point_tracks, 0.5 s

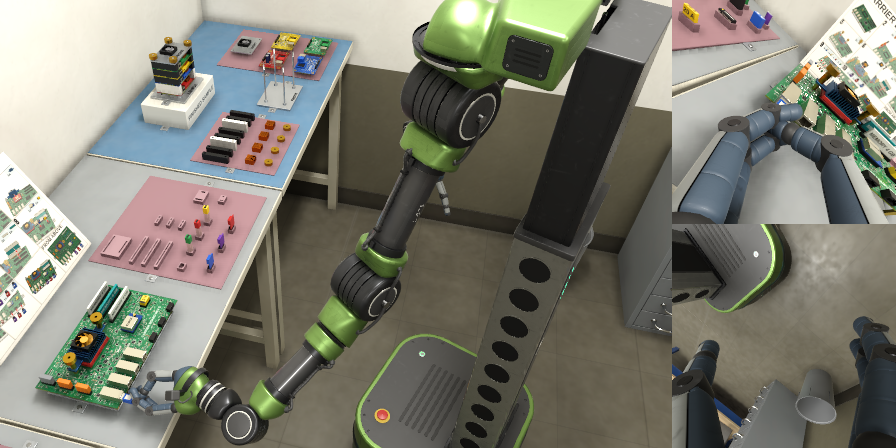R 308 -67 1972, 10 89 45, -46 -37 81, 126, tips 0 -75 146, 12 74 147, -12 74 147. L -393 338 1225, -97 14 19, -9 -97 25, 0, tips 0 -11 135, 12 8 140, -12 11 137. Base. Camera 2000, 2 -72 -70
0: (431.2, 166.8, 1.917)
1: (446.0, 209.9, 1.912)
2: (419.1, 194.3, 2.031)
3: (0.000, -0.075, 0.146)
4: (0.012, 0.074, 0.147)
5: (-0.012, 0.074, 0.147)
10: (192.1, 389.1, 1.202)
11: (135.6, 389.1, 1.227)
12: (135.7, 399.6, 1.222)
13: (0.000, -0.011, 0.135)
14: (0.012, 0.008, 0.140)
15: (-0.012, 0.011, 0.137)
base: (0.000, 0.000, 0.000)

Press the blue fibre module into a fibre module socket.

0: (431.0, 166.8, 1.917)
1: (445.9, 209.9, 1.912)
2: (419.1, 194.3, 2.031)
10: (186.9, 387.8, 1.202)
11: (130.6, 387.4, 1.228)
12: (130.6, 398.1, 1.223)
13: (0.000, -0.025, 0.125)
14: (0.012, 0.023, 0.131)
15: (-0.012, 0.021, 0.130)
